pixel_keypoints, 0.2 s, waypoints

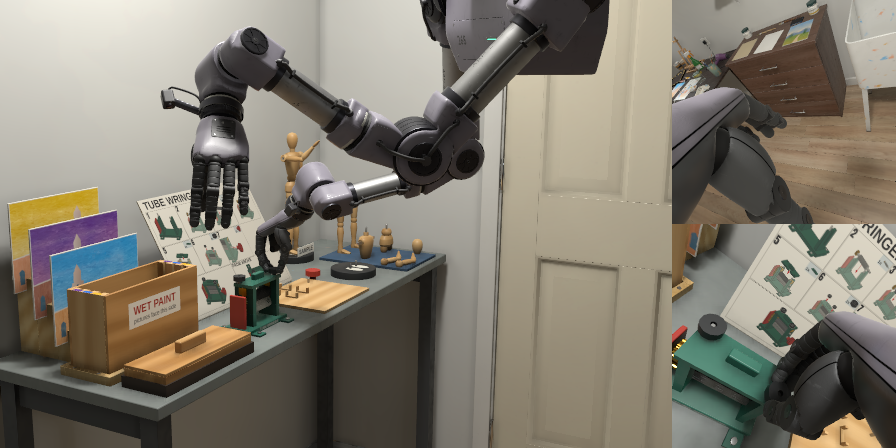R -140 95 1948, 0 98 18, -85 -10 52, 18, tips 17 28 124, 22 61 125, 5 61 125, -12 43 56, -28 40 51. L -191 -18 1244, -12 98 18, -15 -20 97, 96, tips 15 12 123, 26 -105 124, 5 -106 125, -16 -106 122, -40 -102 103. Base. Camera 601, 0 -98 -20

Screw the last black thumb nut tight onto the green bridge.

R436483500440563501435560501t499517495i499491497m500491496r500500500l500500500 L375355501366469501367491501t500500500 B500500500
